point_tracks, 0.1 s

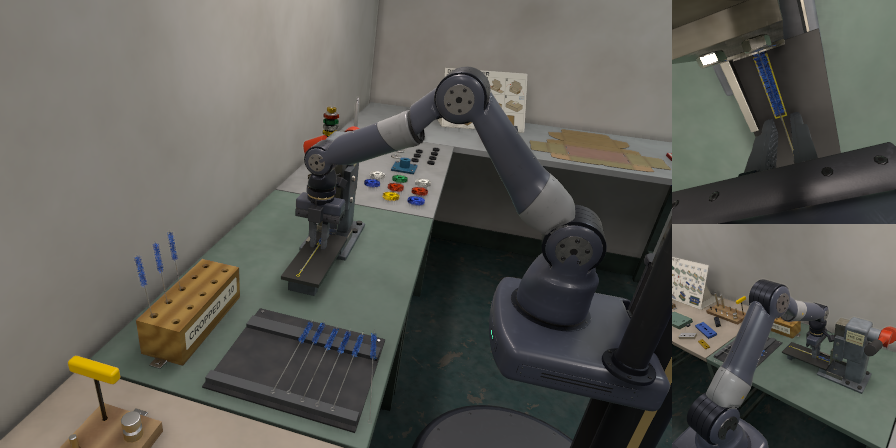R -44 46 1216, -6 89 46, 95 19 -23, 18. Base. Camera 660, 6 -89 -46
0: (319.8, 197.9, 1.161)
1: (310.4, 240.1, 1.220)
2: (324.7, 243.1, 1.212)
base: (0.000, 0.000, 0.000)

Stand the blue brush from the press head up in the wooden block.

0: (319.8, 197.9, 1.161)
1: (313.5, 240.8, 1.218)
2: (321.4, 242.4, 1.213)
